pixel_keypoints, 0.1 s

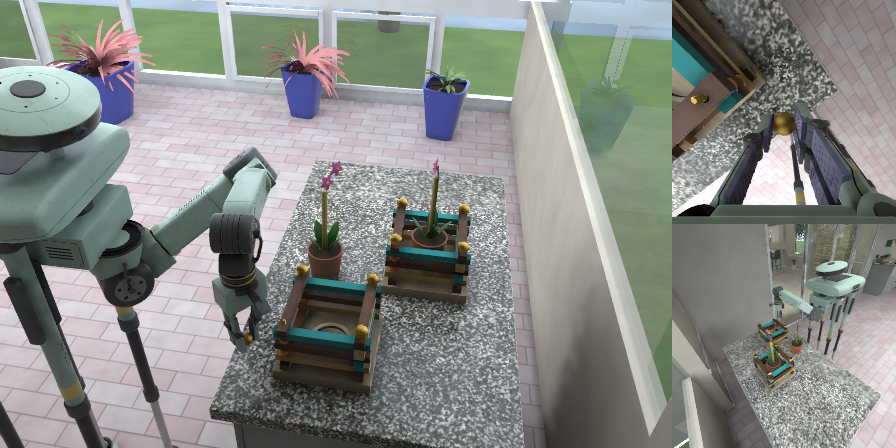R -174 215 1139, 0 81 59, -78 37 -51, 23. Base. Camera 967, 0 -81 -59

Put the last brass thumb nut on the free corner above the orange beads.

R407587493416652490409662497 B500500500
